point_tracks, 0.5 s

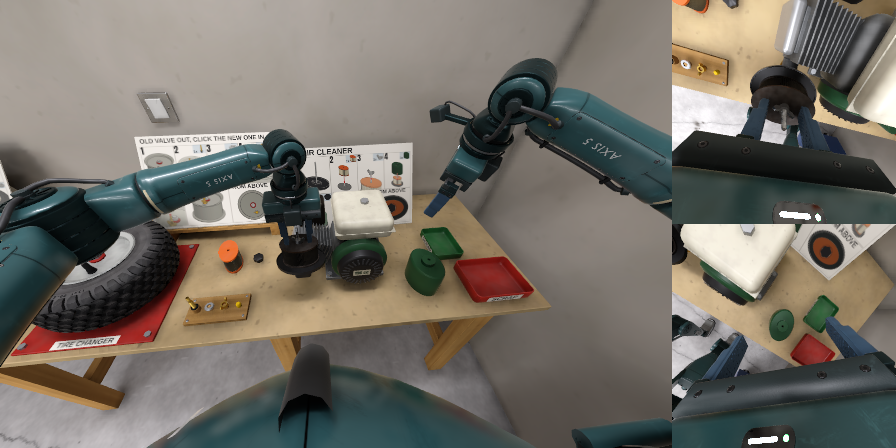R 222 -68 470, -8 49 87, 56 -70 45, 110. L -89 32 521, 0 74 68, 99 -10 12, 42. Base. Head -5 42. Camera 592, 0 -74 -67
0: (477.0, 145.6, 0.366)
1: (429.1, 211.5, 0.442)
2: (451.1, 172.3, 0.499)
10: (290.1, 194.1, 0.440)
11: (310.2, 235.2, 0.525)
12: (283.4, 238.1, 0.518)
base: (0.000, 0.000, 0.000)
head: (-0.090, 0.732)

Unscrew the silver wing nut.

0: (476.9, 145.6, 0.366)
1: (429.1, 211.5, 0.442)
2: (451.0, 172.3, 0.499)
10: (289.9, 194.1, 0.440)
11: (302.1, 245.4, 0.501)
12: (292.0, 228.7, 0.541)
